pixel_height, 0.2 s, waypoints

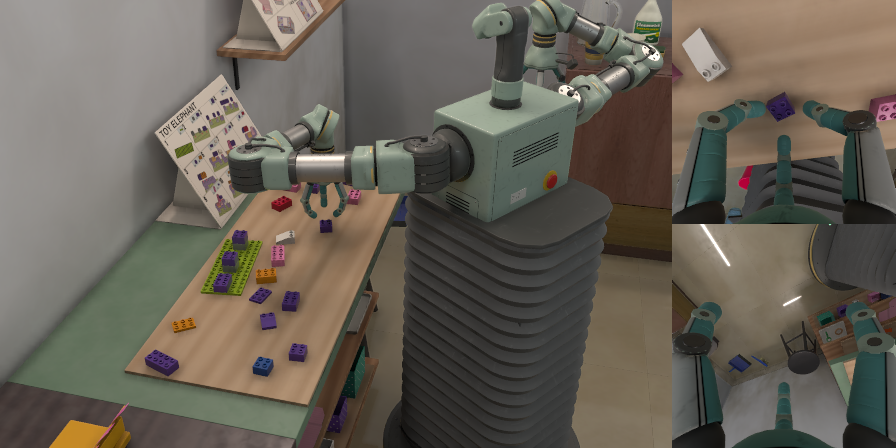R 532 817 1988, 0 100 0, -96 0 -29, 142, tips 0 -82 147, 71 41 147, -71 41 147. L -56 989 1698, 0 100 0, -6 0 100, 49, tips 0 33 146, 28 -17 146, -28 -16 146. Base. Camera 1056, -1 52 85, 100 3 0

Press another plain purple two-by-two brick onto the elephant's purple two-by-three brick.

R536096238 L324209063500500500501t500499499i500500500m500500500 B500500500
